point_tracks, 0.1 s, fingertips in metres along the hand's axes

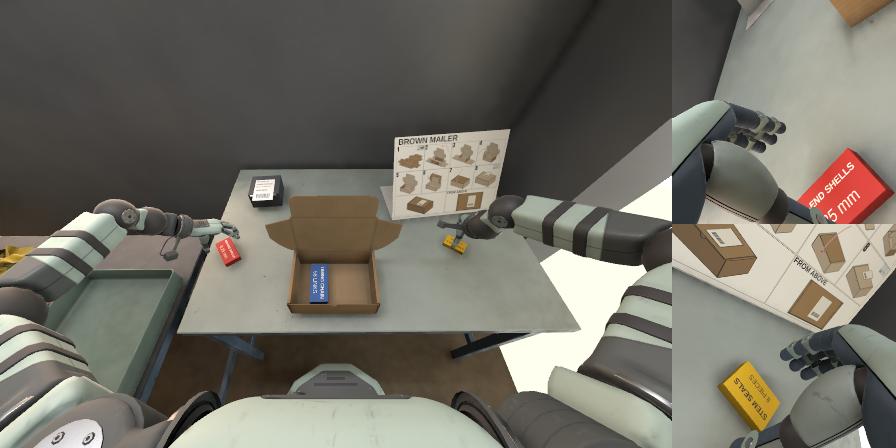R 388 38 721, 0 61 79, 48 -69 54, 75, tips 13 -4 104, 18 83 105, 3 83 105, -10 83 102. L -360 60 709, 4 59 81, -82 47 -31, 81, tips 12 8 104, 18 -87 105, 3 -88 106, -11 -88 102. Base. Head 0 52. Camera 1465, 0 -61 -79
0: (473.7, 210.2, 0.627)
1: (452.6, 245.7, 0.696)
2: (458.3, 224.5, 0.747)
3 thumb: (0.013, -0.004, 0.104)
4 index: (0.018, 0.083, 0.105)
5 middle: (0.003, 0.083, 0.105)
6 ring: (-0.010, 0.083, 0.102)
10: (201.8, 219.1, 0.613)
11: (205.4, 250.1, 0.694)
12: (236.6, 234.2, 0.725)
13 thumb: (0.012, 0.008, 0.104)
14 index: (0.018, -0.087, 0.105)
15 middle: (0.003, -0.088, 0.106)
16 ring: (-0.011, -0.088, 0.102)
base: (0.000, 0.000, 0.000)
head: (0.001, 0.908)

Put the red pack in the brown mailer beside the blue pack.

0: (477.2, 206.6, 0.644)
1: (454.3, 240.7, 0.715)
2: (463.3, 221.8, 0.762)
10: (202.0, 216.5, 0.623)
11: (203.8, 247.6, 0.701)
12: (235.0, 232.4, 0.736)
15 middle: (0.003, -0.087, 0.105)
16 ring: (-0.010, -0.088, 0.102)
